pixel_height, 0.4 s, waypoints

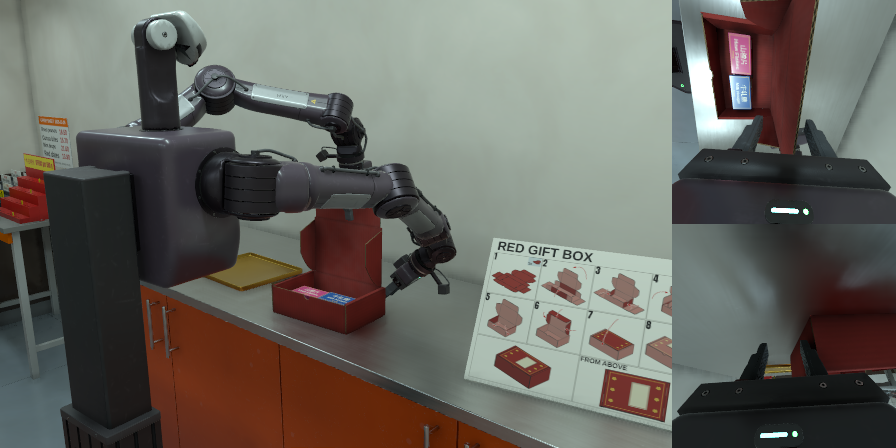R 122 575 1584, -60 71 38, -54 -1 -84, 46. L 48 354 1594, 11 99 12, 63 -17 76, 60. Base. Camera 620, -1 24 97, 100 2 0

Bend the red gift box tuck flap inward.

R386292045500500500501 L358213259500500500500 B500500500
